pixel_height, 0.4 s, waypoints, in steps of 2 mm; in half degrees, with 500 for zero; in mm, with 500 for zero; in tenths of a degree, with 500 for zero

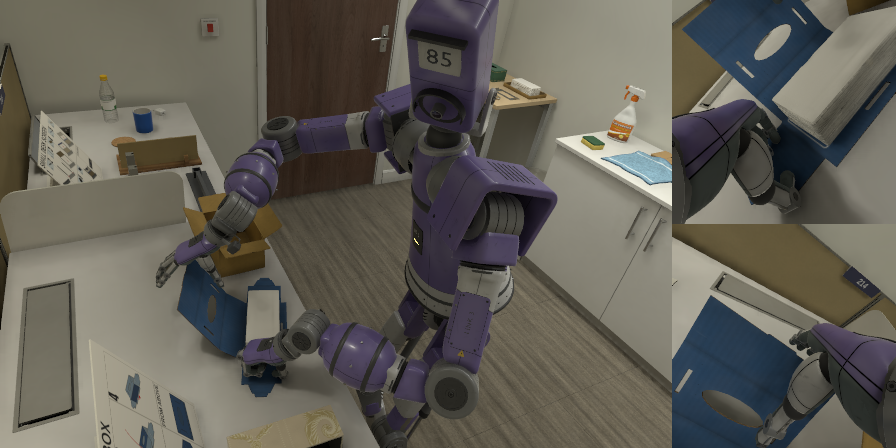R -271 807 871, 0 100 0, -99 0 -11, 96, tips 15 -12 123, 23 124 115, 4 129 120, -14 125 114. L -94 936 725, -1 100 1, 97 1 -25, 26, tips 16 -18 106, 16 -76 107, 6 -43 74, -10 -40 66. Base. Camera 1769, 4 57 82, 100 -8 0

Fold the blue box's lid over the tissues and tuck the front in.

R204294457500501502499t500500500i500500500m500500500r500499500 L263376412500500499502t498502500i500499502m500500500r500499500 B500500500
